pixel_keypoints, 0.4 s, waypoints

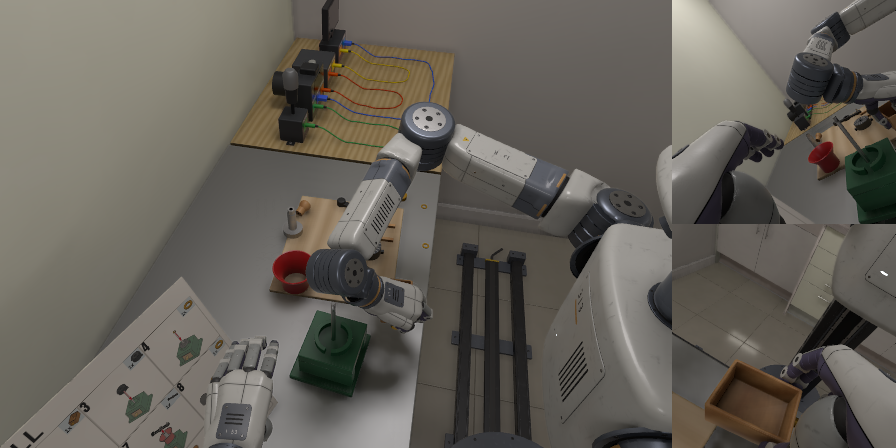R 113 163 886, 3 48 87, 99 9 -9, 50, tips 15 14 124, 24 79 125, 6 79 125, -10 42 56, -22 42 51. L -96 228 656, 4 15 99, -5 99 -15, 96, tips 15 12 123, 21 -106 124, 4 -106 125, -13 -107 122, -28 -104 102. Base. Camera 835, 0 -69 -72

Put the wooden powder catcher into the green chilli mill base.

R580614483553651476581644492t502532492i498483496m500483495r500500500l500500500 L410775500
